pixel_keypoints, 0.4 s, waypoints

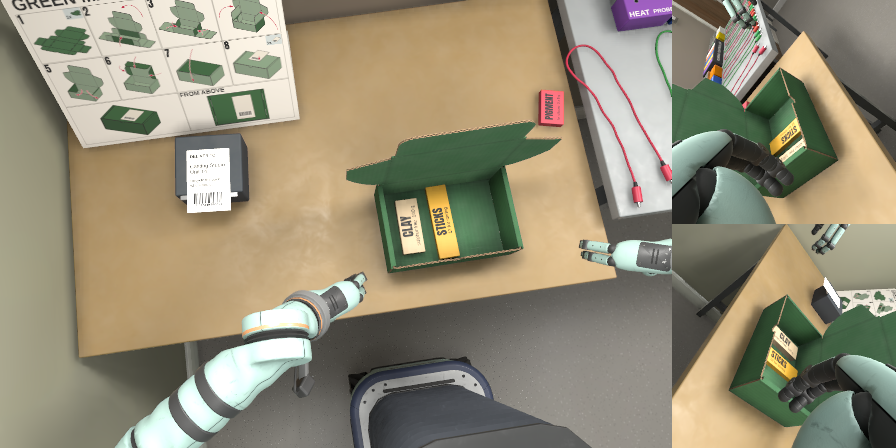R 422 50 821, 10 1 100, -98 -19 10, 63, tips 13 1 104, 17 77 105, 3 77 105. L -3 109 811, -14 5 99, -88 46 -15, 46, tips 12 -10 104, 18 -68 105, 4 -69 105. Base. Camera 1810, 0 -20 -98

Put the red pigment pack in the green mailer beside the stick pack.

R814559495804560496746544496t500500500m500500500 L510625495479626497515597496t500499500i500501500m499501500 B527500501
